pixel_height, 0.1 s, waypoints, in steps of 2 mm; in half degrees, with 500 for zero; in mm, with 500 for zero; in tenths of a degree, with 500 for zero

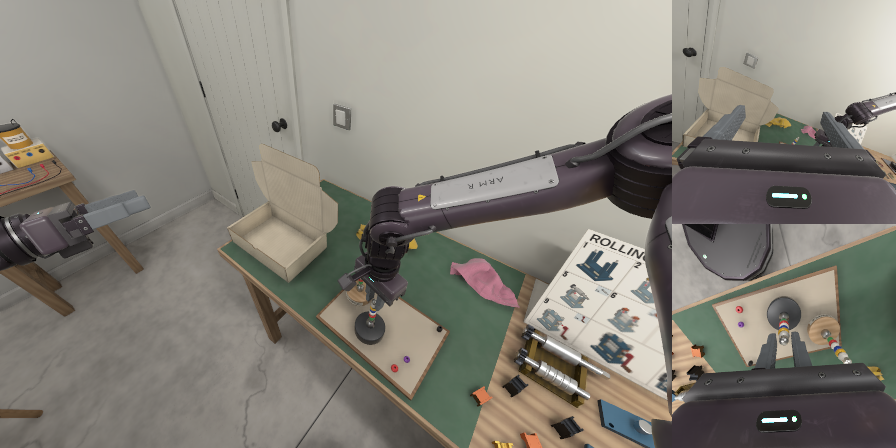R 93 552 322, 0 100 0, -61 0 79, 21. L -338 269 343, 70 7 71, 68 -37 -63, 110. Base. Camera 1539, 0 68 73, 100 0 0

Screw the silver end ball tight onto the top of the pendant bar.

R374300493500502500489 L133200635500500500500 B500500500
